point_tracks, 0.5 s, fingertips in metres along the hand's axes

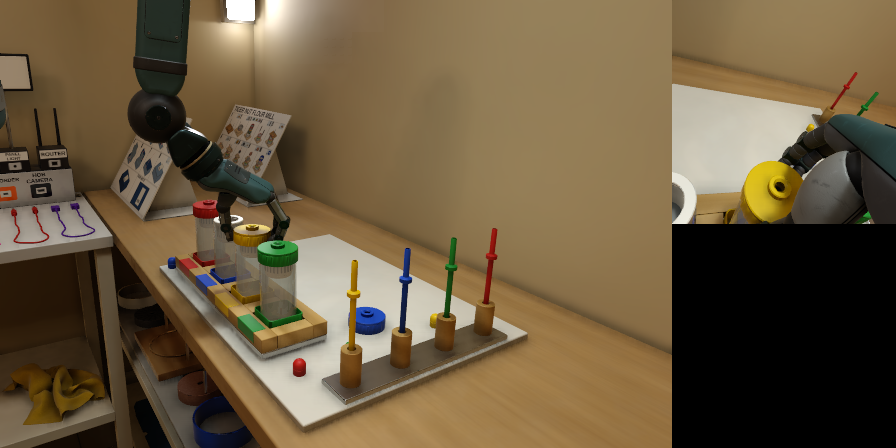R -134 16 839, -2 82 57, 100 3 -1, 52, tips 14 12 124, 21 79 125, 4 78 124. Base. Camera 418, 2 -95 -30
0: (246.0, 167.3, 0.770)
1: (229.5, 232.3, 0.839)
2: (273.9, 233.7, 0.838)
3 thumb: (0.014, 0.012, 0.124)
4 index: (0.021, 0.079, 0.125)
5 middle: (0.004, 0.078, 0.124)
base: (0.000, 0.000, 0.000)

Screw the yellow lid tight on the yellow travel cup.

0: (247.9, 164.4, 0.780)
1: (226.7, 233.2, 0.837)
2: (276.3, 232.4, 0.844)
3 thumb: (0.015, 0.007, 0.124)
4 index: (0.021, 0.084, 0.126)
5 middle: (0.003, 0.083, 0.124)
